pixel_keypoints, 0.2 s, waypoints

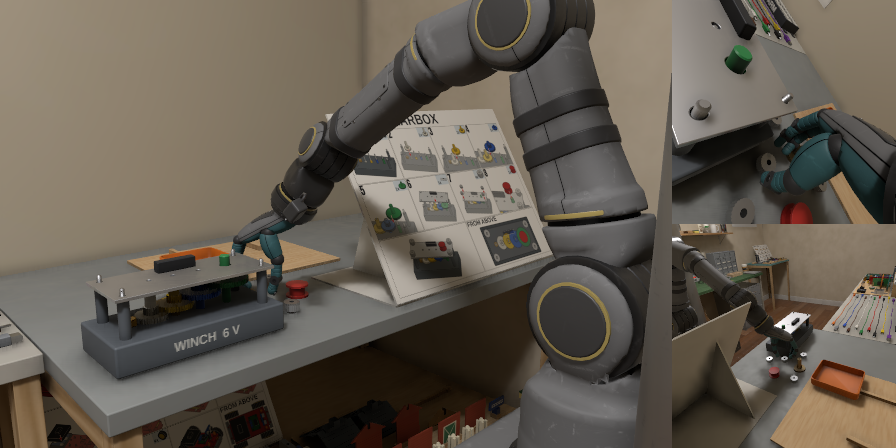R -109 86 853, 1 98 20, -91 -8 41, 32, tips 13 17 105, 20 62 105, 5 62 105. Base. Camera 290, -1 -98 -20

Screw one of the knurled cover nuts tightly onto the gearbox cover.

R419478503437606504408600502t500503500i500497500m500497500 B500500500
